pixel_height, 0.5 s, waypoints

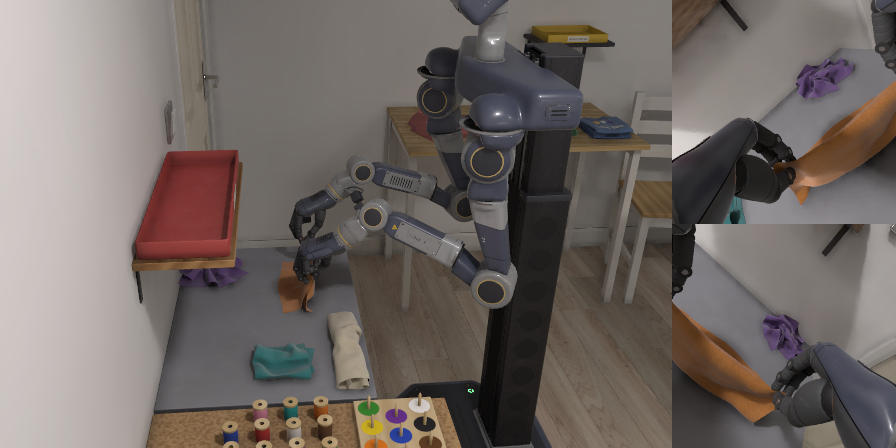R -80 863 1651, -20 98 -4, -95 -21 -22, 0, tips 16 42 123, 24 55 125, 6 53 124, -10 43 56, -22 42 51. L -60 862 1447, -20 98 1, 98 20 -5, 0, tips 17 -43 122, 25 -56 125, 5 -52 124, -10 -43 56, -22 -42 51. Base. Camera 942, 0 44 90, 100 0 0

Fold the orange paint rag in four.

R314245057497500512500t501514494i498490496m500492496r500500500l501500501 L320285057501500511500t500482492i496512495m500507496r500500500l501501501 B500500500
